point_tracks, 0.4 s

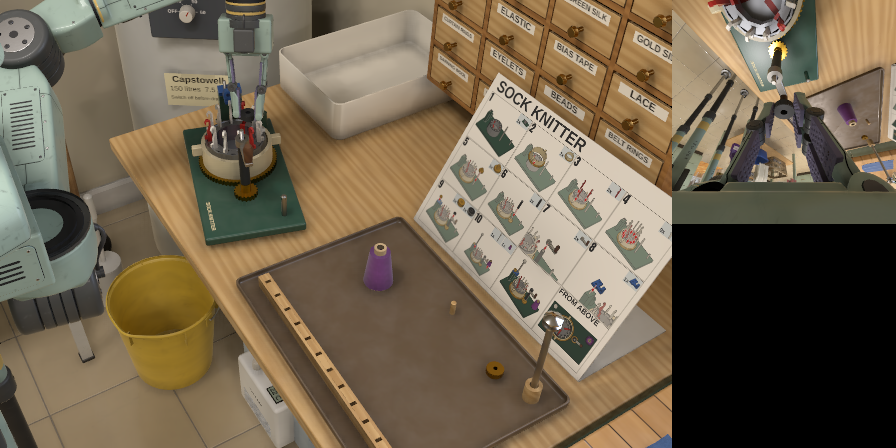R -146 -196 1375, -2 91 42, 100 2 1, 23. Base. Camera 1016, 2 -73 -68
0: (245.3, 32.5, 1.325)
1: (234.0, 104.9, 1.375)
2: (260.0, 105.4, 1.375)
base: (0.000, 0.000, 0.000)

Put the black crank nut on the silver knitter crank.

0: (235.5, 40.4, 1.351)
1: (234.8, 111.6, 1.401)
2: (246.7, 110.8, 1.403)
base: (0.000, 0.000, -0.001)
